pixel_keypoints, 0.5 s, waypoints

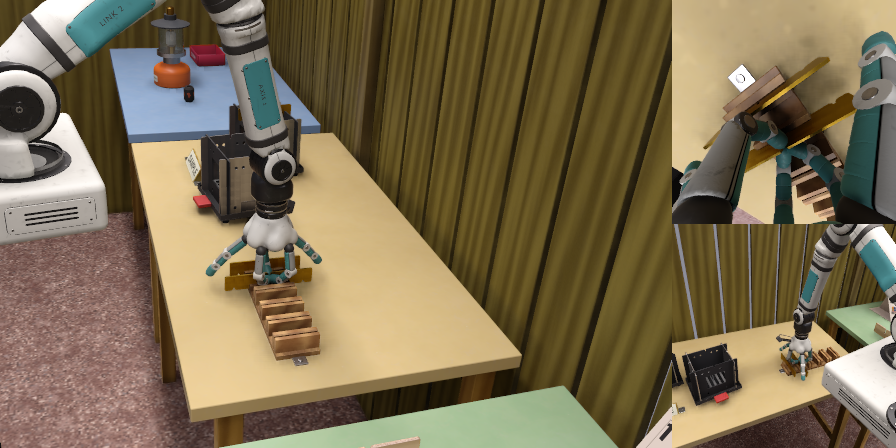R -132 110 1470, -7 88 47, 32 46 -83, 2, tips 0 -7 131, 110 -36 131, 6 8 133, -6 8 134, -109 -35 132. Base. Camera 1637, 7 -88 -47

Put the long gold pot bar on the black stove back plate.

R432478499430557495434567491t500517483i489504508m487483482r512484481l511504508 B500500500
